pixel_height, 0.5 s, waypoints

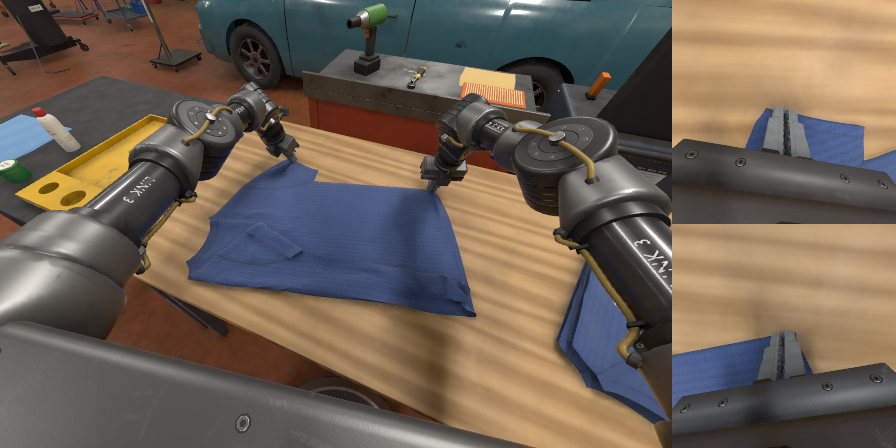R 296 544 576, 3 97 24, 100 0 -9, 4. L -151 543 723, 25 91 35, 82 0 -58, 4. Base. Head 12 52. Camera 560, 0 78 62, 100 0 0

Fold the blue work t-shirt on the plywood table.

R430187014501500501498 L292158015501500501496 E500500
